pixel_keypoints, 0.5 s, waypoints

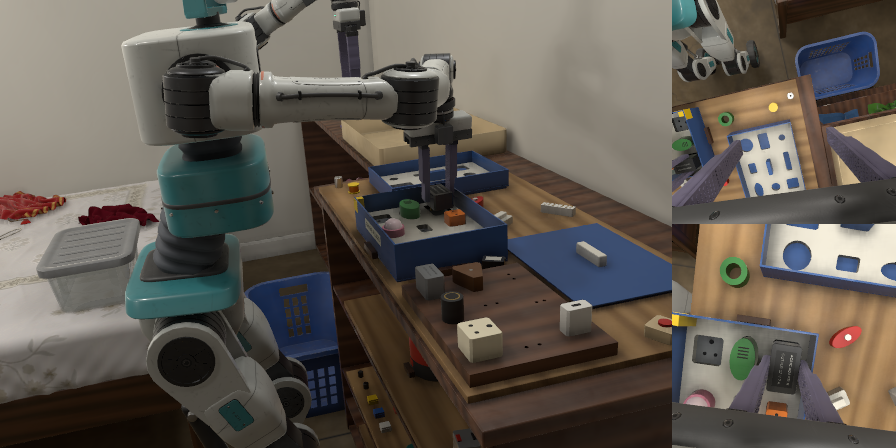R 214 -65 1347, 8 89 44, 97 -17 17, 41. L 37 -354 1572, 10 93 35, -14 -33 93, 128. Base. Camera 510, -10 -93 -35

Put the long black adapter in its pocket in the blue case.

R600381503589464504612458503 L510207500 B500500500
